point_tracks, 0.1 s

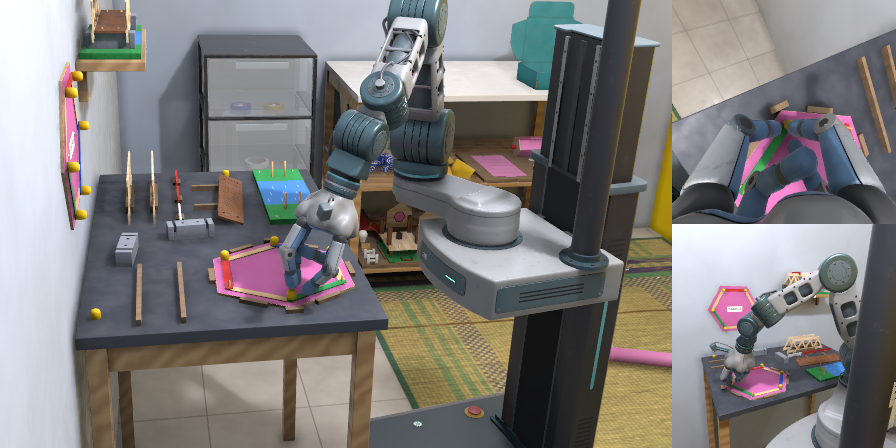R -55 95 1417, -37 92 13, -56 -34 76, 19, tips 0 -18 157, 20 0 158, 0 20 158, 24 0 98. Camera 1442, 4 -93 -38
0: (328.5, 214.0, 1.401)
1: (308.5, 284.5, 1.402)
2: (296.1, 275.5, 1.432)
3: (0.000, -0.018, 0.157)
4: (0.020, 0.000, 0.158)
5: (0.000, 0.020, 0.158)
6: (0.024, 0.000, 0.098)

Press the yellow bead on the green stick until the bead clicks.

0: (328.9, 216.5, 1.403)
1: (308.9, 286.9, 1.404)
2: (296.5, 277.8, 1.434)
3: (0.000, -0.017, 0.157)
4: (0.019, 0.000, 0.158)
6: (0.023, 0.000, 0.098)
